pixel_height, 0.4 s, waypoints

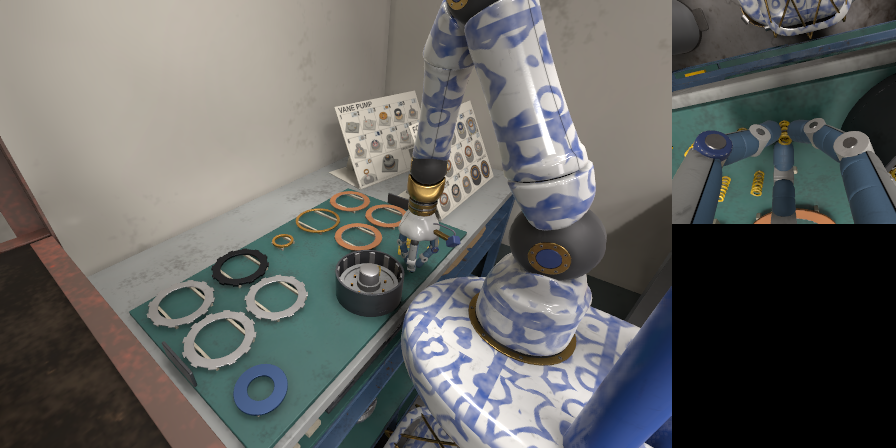R 182 521 629, 0 100 0, -99 0 -13, 8, tips 0 -12 147, 11 6 147, -11 6 147. Base. Camera 562, 0 54 84, 100 1 0

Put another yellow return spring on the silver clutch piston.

R412252072500500500492t500504498i494497497m506496497 B500500500
